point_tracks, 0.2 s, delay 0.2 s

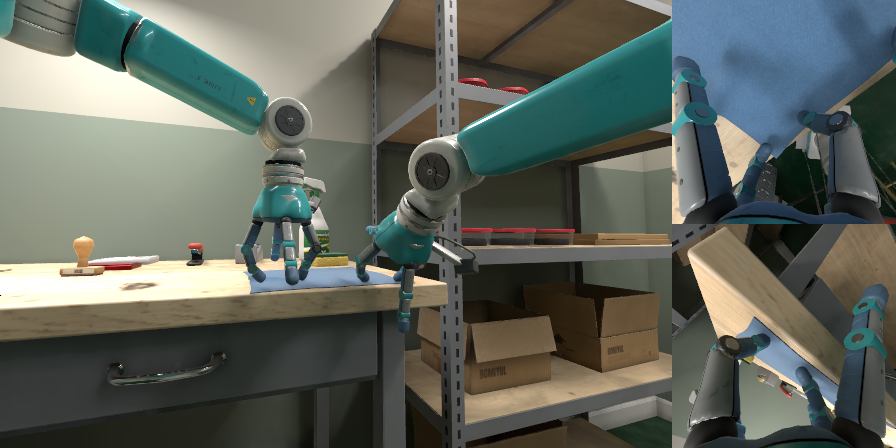R 76 85 473, -25 71 66, -95 -6 -29, 44, tips 0 -29 124, 93 0 112, 0 28 123, -94 0 110. L -80 72 427, -2 100 1, 95 1 31, 44, tips 0 28 123, 96 0 109, 0 -29 123, -96 0 109. Camera 975, 0 -100 5
0: (412.8, 222.9, 0.393)
1: (399.0, 274.8, 0.482)
2: (363.5, 274.7, 0.463)
3: (0.000, -0.029, 0.124)
4: (0.093, 0.000, 0.112)
5: (0.000, 0.028, 0.123)
6: (-0.094, 0.000, 0.110)
10: (282.0, 190.7, 0.425)
11: (301.9, 271.3, 0.437)
12: (258.2, 272.9, 0.417)
13: (0.000, 0.028, 0.123)
14: (0.096, 0.000, 0.109)
15: (0.000, -0.029, 0.123)
16: (-0.096, 0.000, 0.109)

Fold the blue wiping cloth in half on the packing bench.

0: (412.0, 224.6, 0.394)
1: (399.2, 276.2, 0.483)
2: (362.2, 276.3, 0.463)
3: (0.000, -0.031, 0.124)
4: (0.096, 0.000, 0.108)
5: (0.000, 0.029, 0.123)
6: (-0.097, 0.000, 0.108)
10: (282.6, 192.4, 0.425)
11: (302.8, 273.0, 0.437)
12: (258.6, 274.7, 0.417)
13: (0.000, 0.029, 0.123)
